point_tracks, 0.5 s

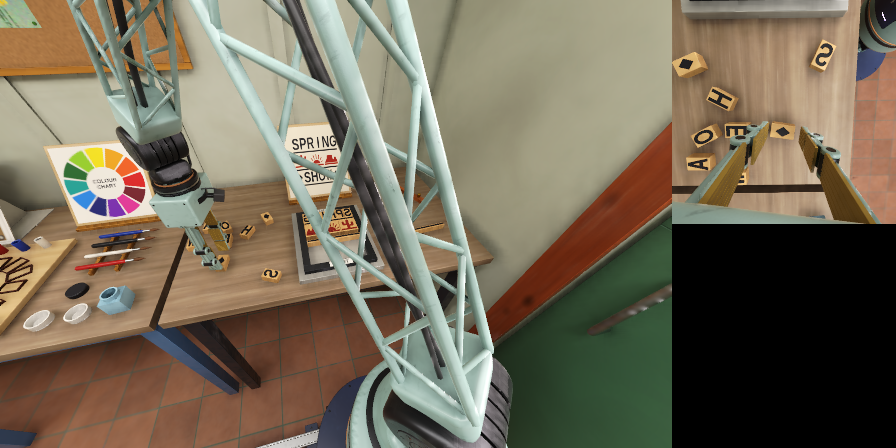R -353 88 675, 1 73 68, 7 68 -73, 62. Base. Head -29 43. Camera 584, 0 -73 -68
0: (200.2, 223.3, 0.593)
1: (221.0, 242.5, 0.705)
2: (212.4, 263.7, 0.646)
base: (0.000, 0.000, 0.000)
head: (-0.514, 0.750)

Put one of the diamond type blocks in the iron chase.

0: (201.6, 224.7, 0.600)
1: (221.7, 243.5, 0.712)
2: (213.3, 264.6, 0.652)
head: (-0.512, 0.751)
